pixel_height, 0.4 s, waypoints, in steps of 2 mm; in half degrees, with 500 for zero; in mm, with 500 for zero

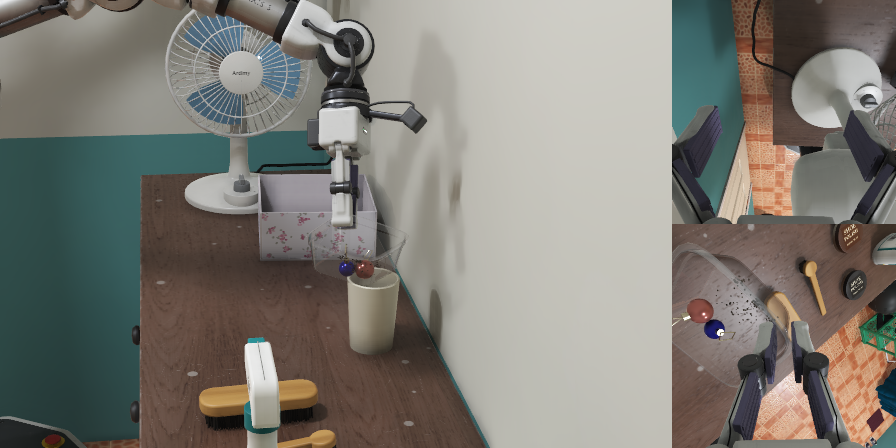R 22 511 1329, 1 86 -51, -29 -48 -83, 12. L -82 476 2194, 0 100 0, 16 0 -99, 96. Camera 1551, 1 37 93, 100 -2 0

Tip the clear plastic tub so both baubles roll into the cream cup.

R351206519463500504488 L289041537500500500500
